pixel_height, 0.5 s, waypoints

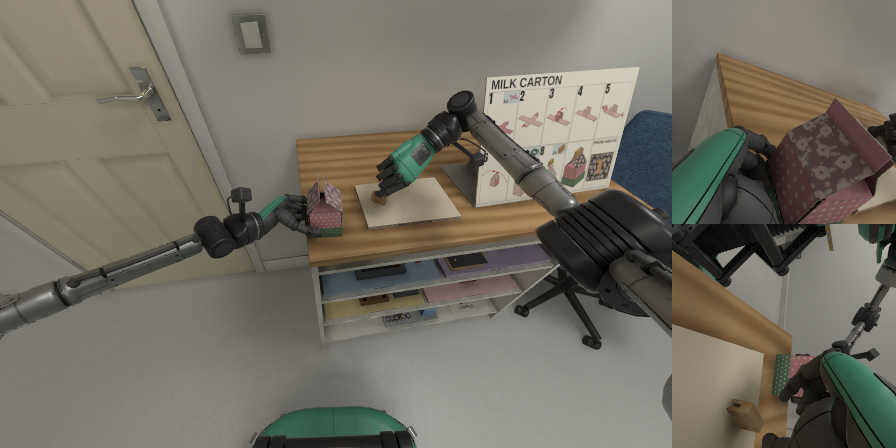R 116 380 464, -54 78 31, -48 1 -88, 21, tips 15 21 125, 15 72 125, 6 43 74, -10 40 66, -21 40 59. L -47 420 398, 90 42 6, 7 -2 -100, 49, tips 15 -3 124, 15 -90 125, 7 -43 74, -10 -41 66, -21 -39 60. Base. Head -2 41. Camera 450, 0 74 67, 100 0 0

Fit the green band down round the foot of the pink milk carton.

R382188063500501500499t500500500i500500500m500500500r500500500l500500499 L315217029500500500499t500499501i500499500m500500499r500500500l500500500 B500500500 E499500
